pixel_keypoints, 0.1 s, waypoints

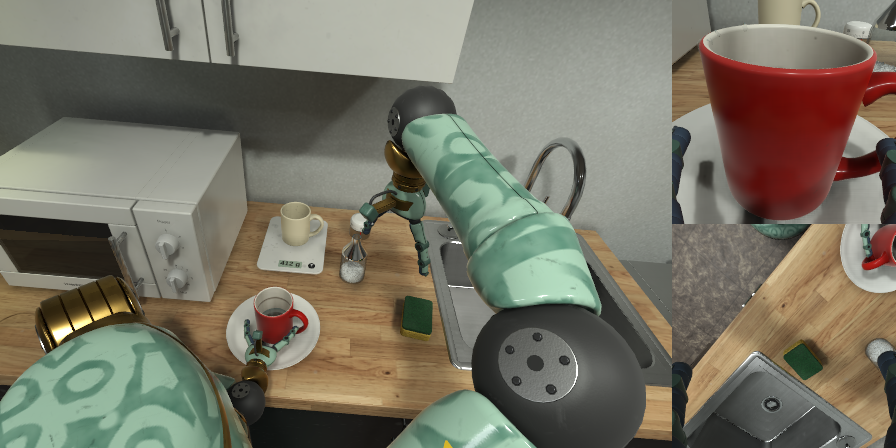R 75 31 479, -7 78 62, -67 -50 55, 83, tips 0 -50 96, 0 49 97. L -132 207 743, 9 -47 88, 99 12 -4, 83, tips 0 50 96, 0 -49 97. Camera 695, 7 -78 -62

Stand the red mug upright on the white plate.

R574413499588567500528504500 L407745401454667415400656416t500500500i500499500
